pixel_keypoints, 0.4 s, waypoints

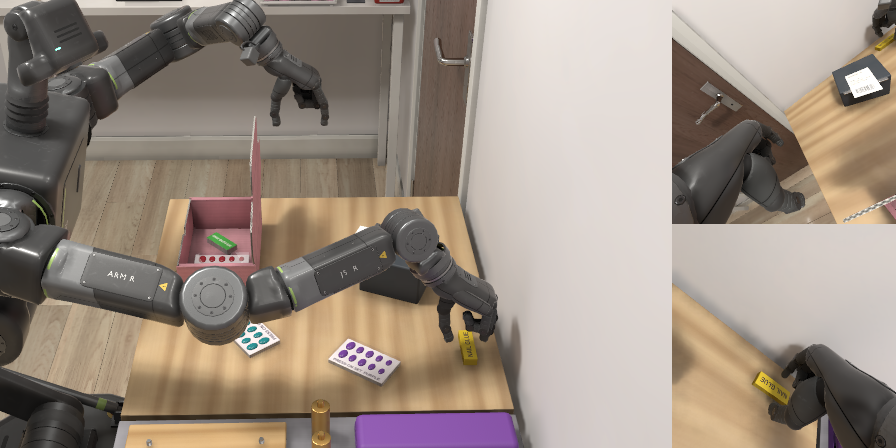R 211 178 1447, -1 87 49, 100 -1 2, 26, tips 15 19 125, 15 75 125, 6 44 74, -10 40 67, -21 39 60. L -68 -200 1720, 0 83 56, -100 2 -3, 52, tips 15 -1 124, 15 -92 126, 6 -43 74, -10 -40 66, -21 -39 59. Base. Camera 1000, 1 -83 -57

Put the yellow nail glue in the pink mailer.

R634583507616675506641674506t500500500i500500500m500500500r500500500l500500499 L463257500444344500483343500t500499500m500500500r500500500l500500500
